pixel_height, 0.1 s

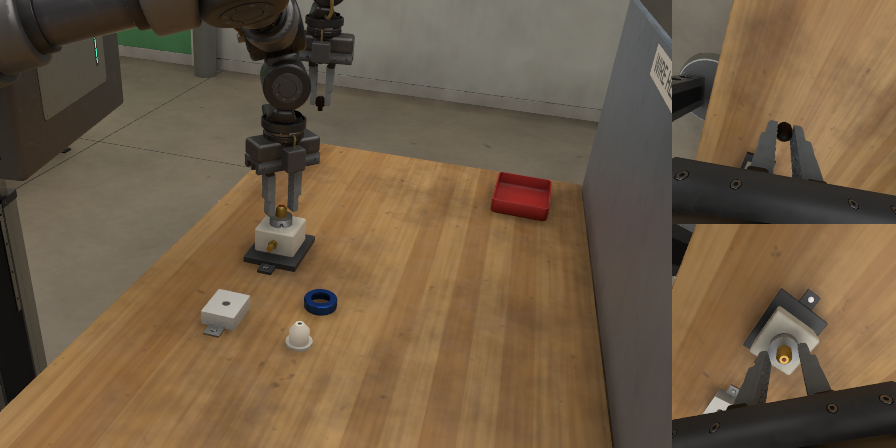R -61 488 974, -1 100 0, 84 0 55, 33. L -7 380 1221, 0 100 0, 100 0 -10, 17. Base. Camera 575, 3 47 88, 100 -6 0

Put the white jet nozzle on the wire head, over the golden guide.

R282193115499500499523 L320097196500500500494 B500500500
